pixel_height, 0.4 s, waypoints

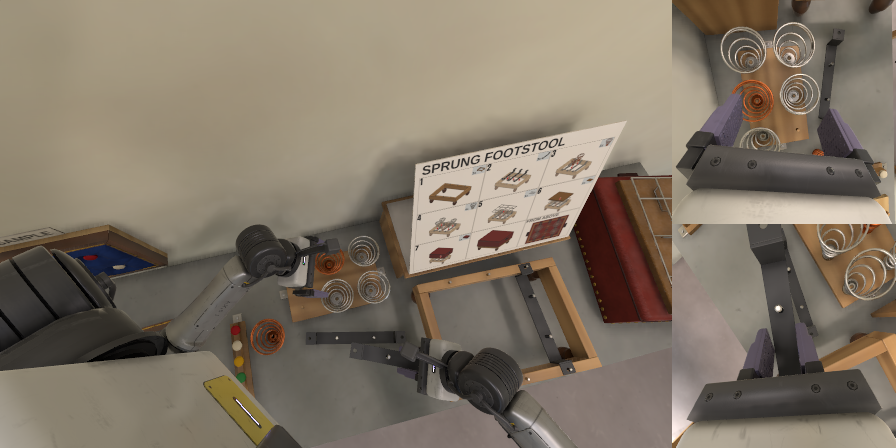R 148 681 -44, -54 83 10, 18 0 98, 29. L -35 674 140, 57 82 -3, -6 0 -100, 94. Base. Camera 873, 0 94 35, 100 0 0

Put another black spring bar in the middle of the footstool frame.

R454344203500551499471 L319269199 B500500500
